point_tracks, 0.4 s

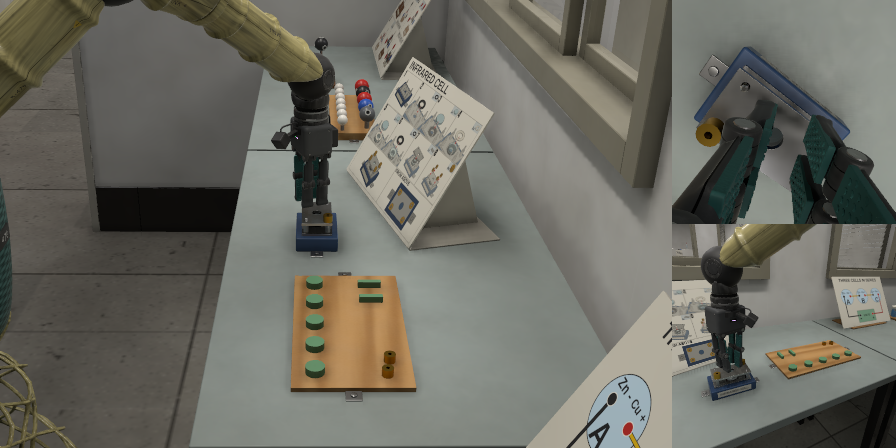R -48 -58 1598, -1 90 43, -40 -40 82, 23. Camera 728, 2 -90 -43
0: (310.1, 133.4, 1.546)
1: (314.4, 196.8, 1.581)
2: (306.0, 188.5, 1.616)

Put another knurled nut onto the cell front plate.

0: (325.6, 150.6, 1.458)
1: (332.4, 217.2, 1.494)
2: (318.1, 208.1, 1.528)
